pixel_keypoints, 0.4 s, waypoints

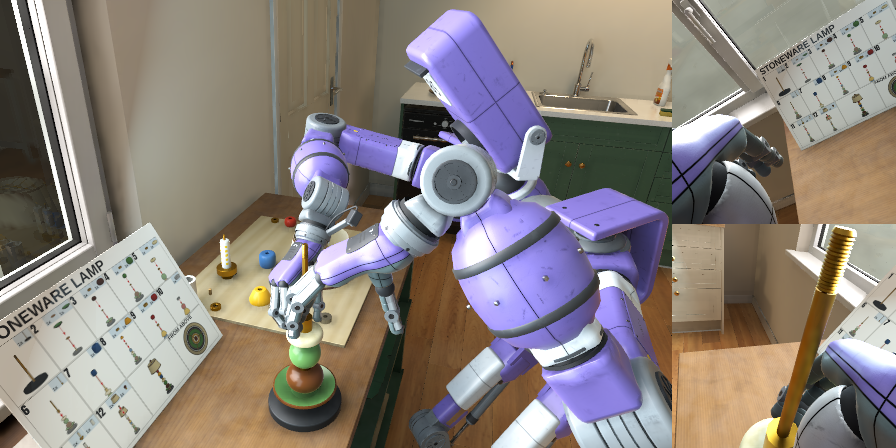R -55 168 852, 21 97 13, -80 25 -54, 34, tips 14 22 124, 23 70 125, 6 71 125, -10 41 62. L 14 117 585, -3 90 44, 100 7 -7, 96, tips 15 12 123, 21 -106 124, 4 -106 125, -13 -107 122. Base. Camera 722, 3 -90 -44

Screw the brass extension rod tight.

R441551477473629504461653490t501501500i500500500m500499500r500499504 L515511500 B500500500
